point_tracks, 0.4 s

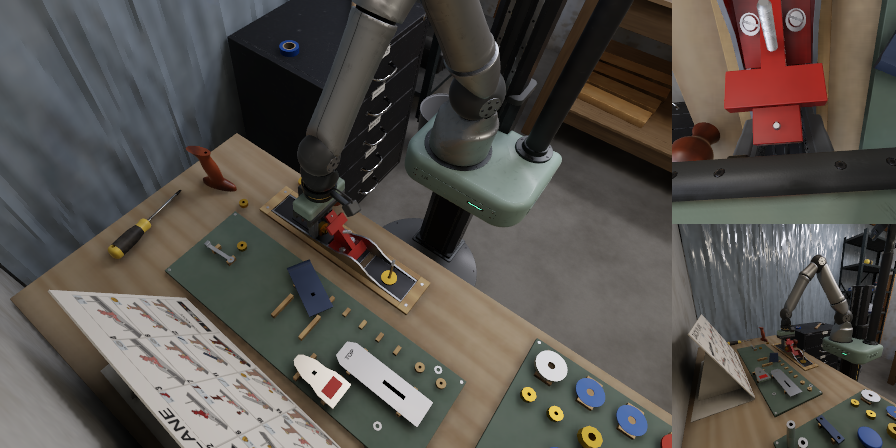R -36 4 967, -3 57 82, -63 63 -46, 29. Base. Camera 1639, 3 -57 -82
0: (318.3, 190.0, 0.869)
1: (325.8, 217.8, 0.979)
2: (311.3, 231.9, 0.956)
base: (0.000, 0.000, 0.000)

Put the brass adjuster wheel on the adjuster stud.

0: (319.4, 184.0, 0.853)
1: (325.4, 214.3, 0.960)
2: (313.6, 225.6, 0.942)
